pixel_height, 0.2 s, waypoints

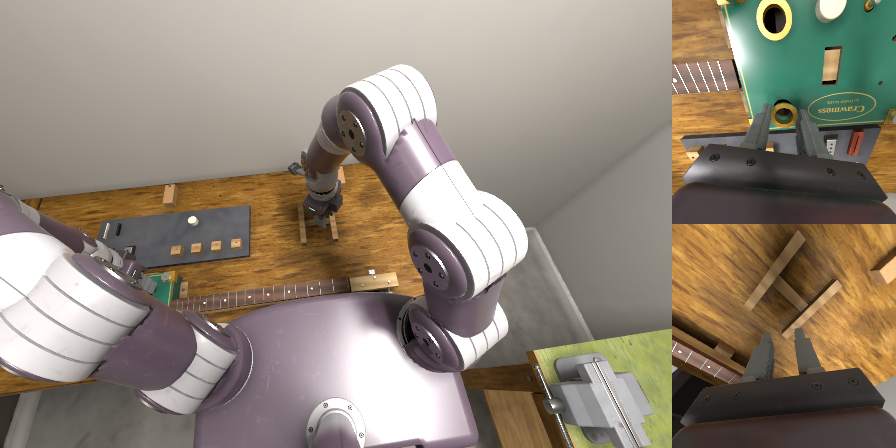R -30 677 389, 0 100 0, 49 0 87, 31. L -473 701 208, 0 100 -1, -99 0 13, 37. Base. Camera 786, 0 88 48, 100 0 0

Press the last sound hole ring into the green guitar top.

R323216108 L141285084500500499463 B500500500
